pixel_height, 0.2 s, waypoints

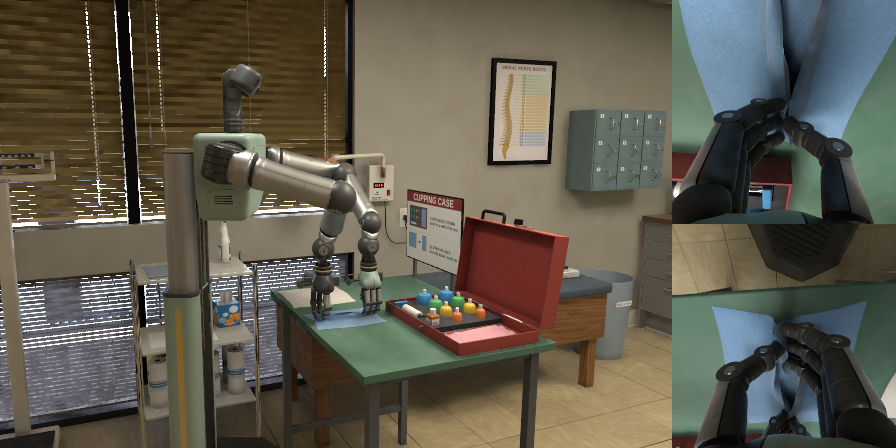R -45 607 1850, 0 100 0, -39 -1 92, 0, tips 0 -8 142, 23 5 145, 0 10 146, -23 4 145. L 115 609 1914, 1 100 0, -38 0 93, 0, tips 0 8 142, 23 -8 144, 0 -9 147, -23 -5 145. Base. Camera 631, 0 15 99, 100 0 0

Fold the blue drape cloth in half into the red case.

R322312032500500500500t500505498i500499499m500494498r500500500 L368306031500500500501t500496498i500500500m500506498r500500500 B500500500
